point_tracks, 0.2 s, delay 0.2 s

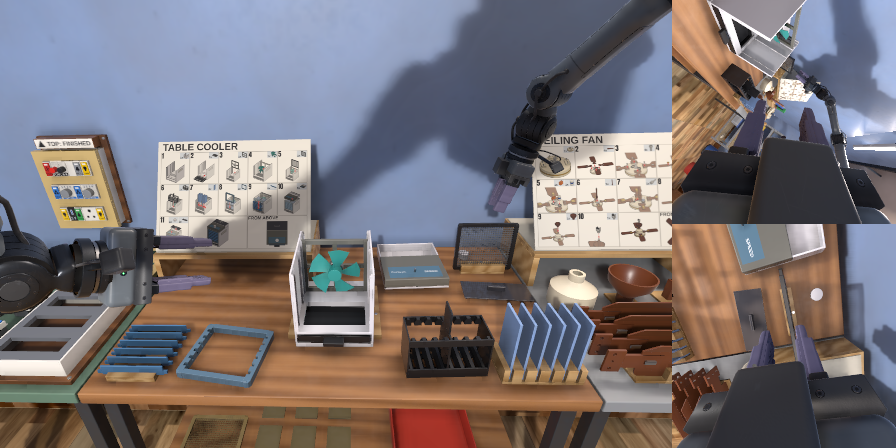R 417 -51 973, -24 86 45, 6 -44 89, 30. L -199 54 548, 70 2 71, 4 -100 -1, 44. Base. Camera 608, -3 -90 -44
0: (517.8, 159.6, 0.920)
1: (499.7, 207.1, 0.951)
2: (493.5, 199.4, 0.995)
10: (104.8, 265.4, 0.463)
11: (199.3, 238.4, 0.548)
12: (197.8, 282.3, 0.549)
base: (0.000, 0.000, 0.000)

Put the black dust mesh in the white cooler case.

0: (516.0, 163.3, 0.932)
1: (499.0, 210.3, 0.963)
2: (492.5, 202.6, 1.008)
10: (104.6, 265.5, 0.463)
11: (199.1, 238.4, 0.548)
12: (197.6, 282.4, 0.549)
